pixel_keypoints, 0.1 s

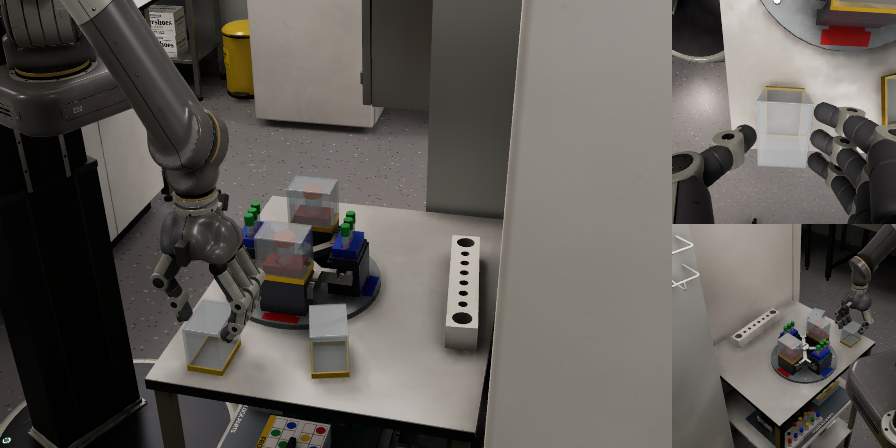R -186 130 1218, 2 87 50, 96 11 -24, 57, tips 0 -41 175, 30 39 178, 0 39 178, -30 39 178. Base. Camera 1637, -2 -87 -50

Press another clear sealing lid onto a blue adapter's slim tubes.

R366537506358636503392643508t500508500i500492500m500494500r500494499 B500500500
